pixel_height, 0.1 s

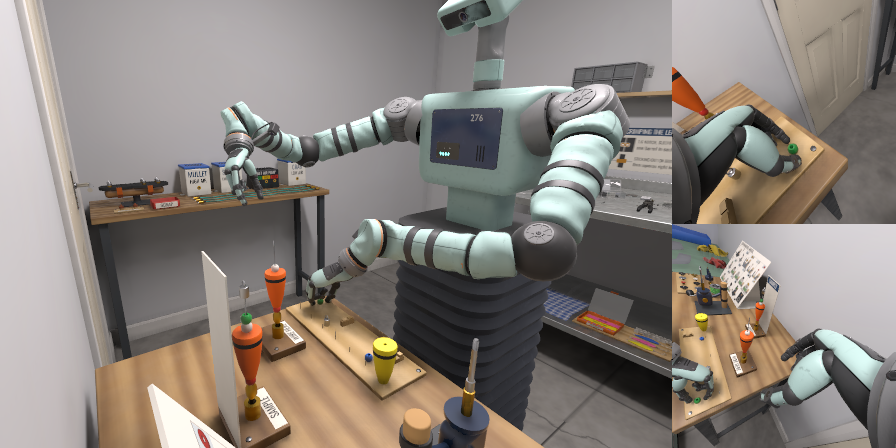R -179 159 738, 39 91 -15, -35 0 -94, 32, tips 13 9 105, 13 70 106, 5 36 62. L -32 387 713, -12 93 34, 94 0 33, 12, tips 12 -22 104, 12 -57 105, 6 -37 62. Base. Camera 407, 0 28 96, 100 -1 0

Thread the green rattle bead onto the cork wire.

R250197248500500500501t500499500m500500500 L319298021500500500494t500496500i500505500m500500500 B500500500
